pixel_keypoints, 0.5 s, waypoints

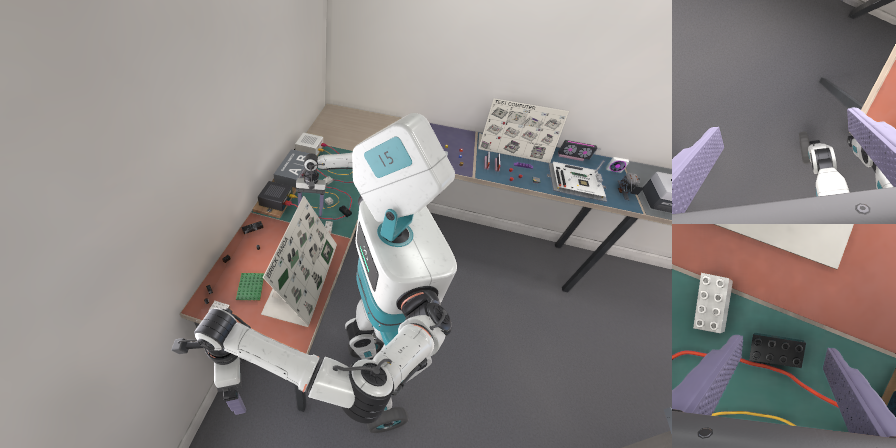R -119 -57 1651, -5 80 59, -100 -8 2, 84. L -235 376 846, -4 69 73, -21 -71 67, 128. Base. Camera 2029, 4 -69 -73

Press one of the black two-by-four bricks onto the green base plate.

R475450508486484507464481507 L394700499402687499404779499 B500500500
